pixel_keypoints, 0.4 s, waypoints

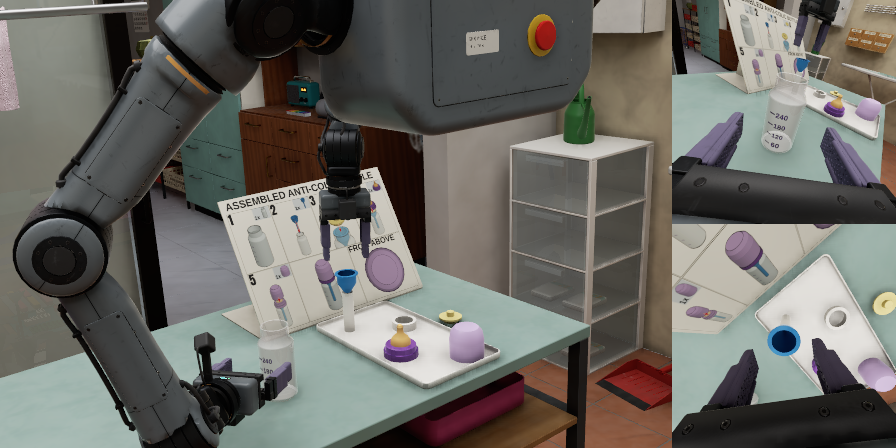R 19 55 1507, 3 96 28, 99 -6 12, 66. L -129 236 1230, 32 -15 94, 95 0 -32, 94. Base. Camera 654, -6 -96 -28

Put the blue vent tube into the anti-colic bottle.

R505454500487545500530538501 L386761503453726501389715503
